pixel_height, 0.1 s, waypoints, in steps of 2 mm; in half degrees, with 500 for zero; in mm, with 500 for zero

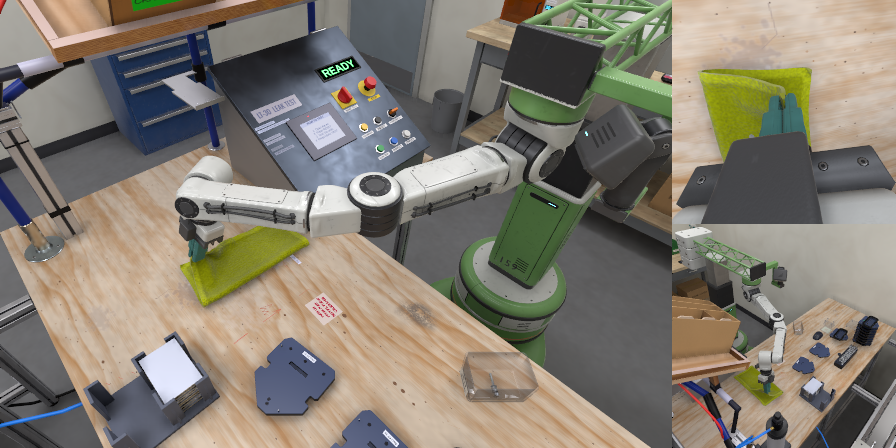R -317 707 623, -32 95 -5, -70 -20 68, 5. Camera 1701, 1 70 72, 100 -1 0

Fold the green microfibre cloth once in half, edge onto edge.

R191258482499503502501
